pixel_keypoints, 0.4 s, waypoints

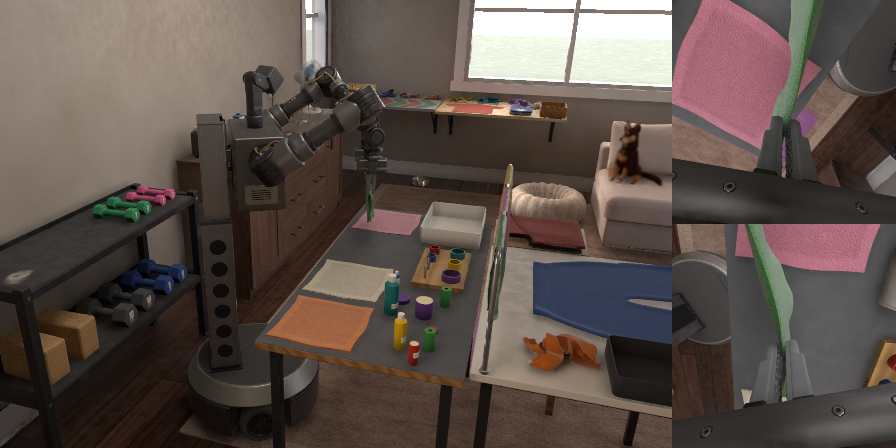R 135 -135 2257, -1 93 36, 100 1 2, 6. L 133 -193 2407, -1 93 36, -100 0 -2, 6. Base. Camera 906, 1 -93 -36

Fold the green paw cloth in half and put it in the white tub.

R535401499529446499539446499 L532386499530429499533429499 B521500496
